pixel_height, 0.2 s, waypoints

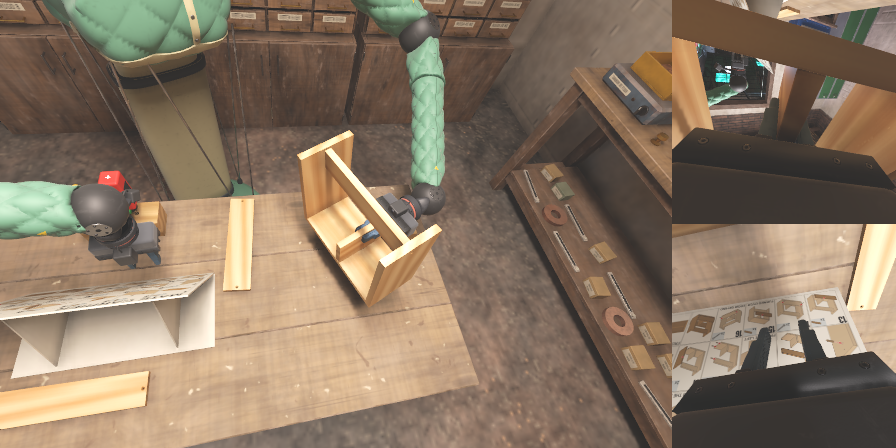R -335 717 302, 0 100 0, 97 0 26, 40. L 152 655 373, -83 1 -55, 55 -4 -83, 16. Base. Camera 868, 11 85 51, 99 -13 0

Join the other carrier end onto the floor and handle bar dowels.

R143260151 L355227216470494481484 B500500500
